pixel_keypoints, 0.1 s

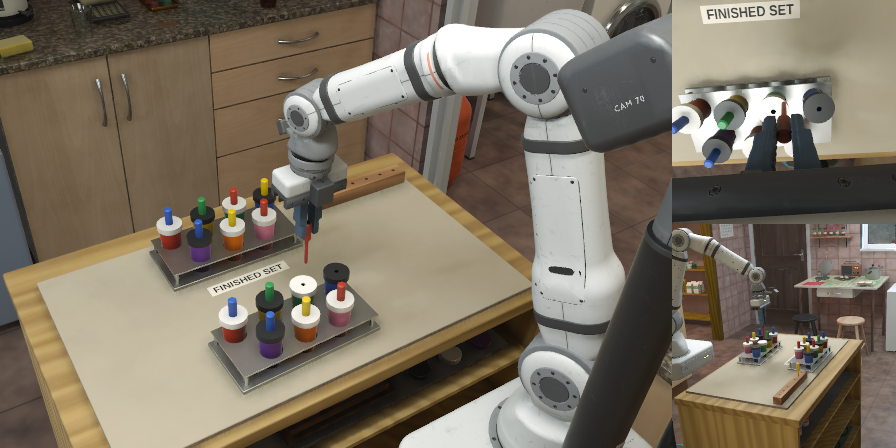R -47 5 1178, -7 76 64, 83 -32 47, 13. Base. Camera 1815, 5 -79 -61

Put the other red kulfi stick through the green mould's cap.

R470430489461522492471515487 B500500500
